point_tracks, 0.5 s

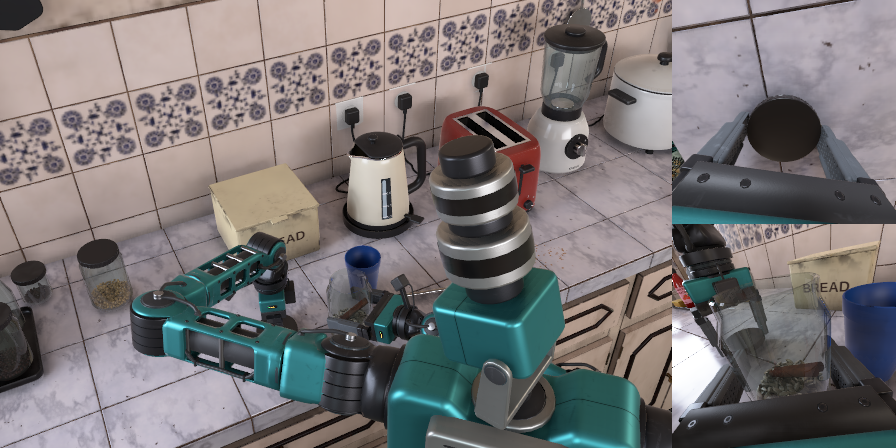R 20 174 1414, -85 -13 51, 49 -54 68, 90. L -123 215 1421, 4 79 61, -12 -60 79, 85. Camera 1060, -4 -79 -61
0: (396.8, 319.1, 1.353)
1: (331.5, 324.5, 1.377)
2: (357.2, 291.1, 1.452)
10: (269.6, 284.3, 1.347)
11: (274.1, 309.1, 1.462)
12: (277.0, 345.7, 1.380)

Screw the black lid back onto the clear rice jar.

0: (396.8, 318.9, 1.353)
1: (332.7, 322.8, 1.380)
2: (356.2, 292.4, 1.448)
10: (271.9, 241.7, 1.283)
11: (277.4, 272.4, 1.394)
12: (278.7, 305.3, 1.319)
